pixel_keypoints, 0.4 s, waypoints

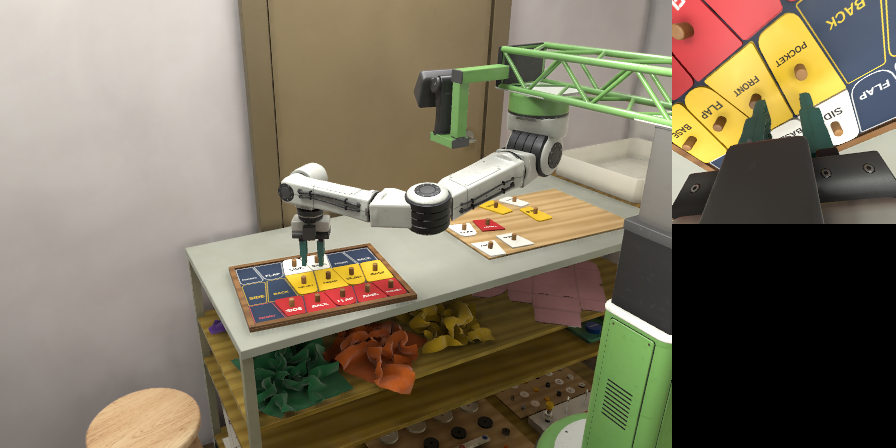R -61 96 1536, 3 92 39, -99 -2 10, 33. Base. Camera 762, -3 -92 -39

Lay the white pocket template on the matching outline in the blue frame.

R518465552527528544510523556 B500500500
